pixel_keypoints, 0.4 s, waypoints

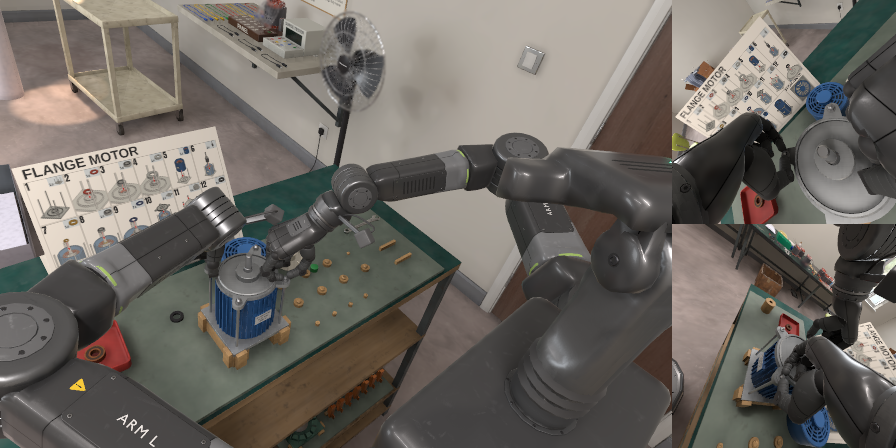R -100 104 842, -22 77 60, -90 7 -43, 0, tips 18 36 106, 19 56 108, 7 44 65, -10 41 58, -21 40 53. L -239 83 832, -15 79 59, 46 58 -67, 1, tips 17 -35 106, 18 -57 109, 6 -44 66, -10 -41 58, -21 -40 53. Base. Camera 1664, 17 -76 -62

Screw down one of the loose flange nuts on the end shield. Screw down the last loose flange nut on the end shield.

R458512498453582497443579505t501510496i501490494m500501497r500501498l500501498 L372490497372568503374560500t501490495i502511494m500499497r499499498l500499499 B500500500
